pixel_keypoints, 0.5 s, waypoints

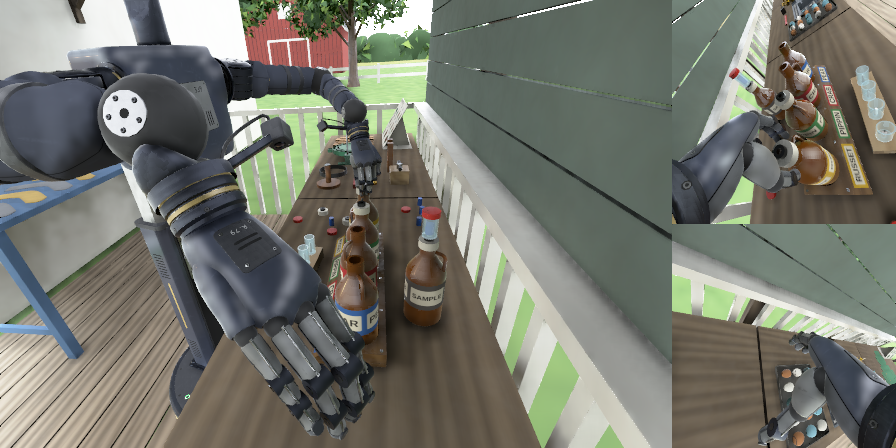R -37 116 283, 6 87 48, 76 27 -59, 96, tips 15 -26 115, 21 120 115, 4 120 116, -13 121 113, -28 116 93. L 75 -108 917, 6 87 49, -22 -46 86, 50, tips 15 -14 124, 24 -79 125, 6 -79 125, -10 -40 66, -21 -39 59. Base. Camera 583, -6 -87 -48

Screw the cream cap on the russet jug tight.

R438522501t500500500i500500500m500500500r500500500l500501499 L523384499515443481534446517t500499500i500501500m500500500r499500500l500500500 B500500500
